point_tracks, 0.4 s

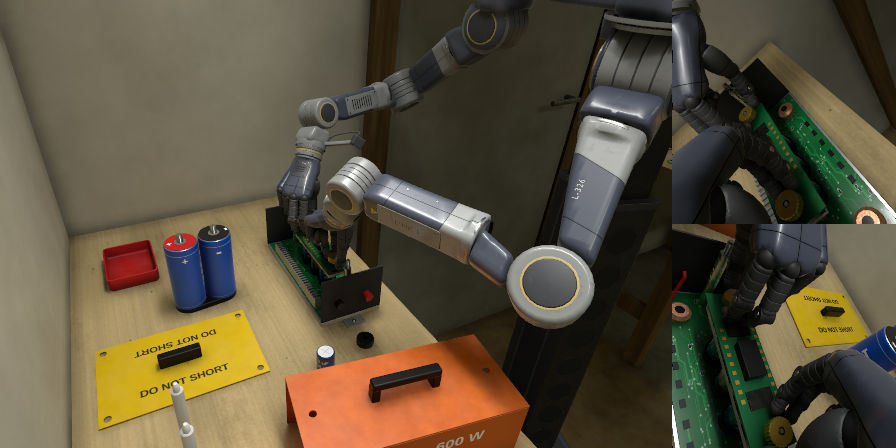R -68 -4 1006, -2 85 52, -34 49 -80, 26, tips 16 26 124, 23 67 125, 6 67 125, -10 41 61, -22 40 55. L -2 64 894, -3 86 50, 34 48 -81, 26, tips 15 -26 124, 24 -67 125, 6 -67 125, -9 -39 62, -22 -41 57. Base. Camera 611, 3 -86 -51
0: (303.4, 171.5, 0.943)
1: (308.3, 216.2, 1.025)
2: (300.1, 226.2, 0.988)
3: (0.016, 0.026, 0.124)
4: (0.023, 0.067, 0.125)
5: (0.006, 0.067, 0.125)
6: (-0.010, 0.041, 0.061)
7: (-0.022, 0.040, 0.055)
10: (335.7, 201.1, 0.834)
11: (338.0, 262.1, 0.876)
12: (330.0, 249.4, 0.913)
13: (0.015, -0.026, 0.124)
14: (0.024, -0.067, 0.125)
15: (0.006, -0.067, 0.125)
16: (-0.009, -0.039, 0.062)
17: (-0.022, -0.041, 0.057)
base: (0.000, 0.000, 0.000)

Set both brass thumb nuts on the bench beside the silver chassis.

0: (303.4, 171.0, 0.943)
1: (313.9, 218.6, 1.014)
2: (294.7, 222.9, 0.997)
3: (0.015, 0.026, 0.124)
6: (-0.010, 0.040, 0.066)
7: (-0.021, 0.039, 0.059)
10: (335.3, 200.7, 0.834)
11: (328.3, 261.1, 0.877)
12: (338.4, 249.2, 0.913)
16: (-0.009, -0.040, 0.065)
17: (-0.021, -0.040, 0.060)
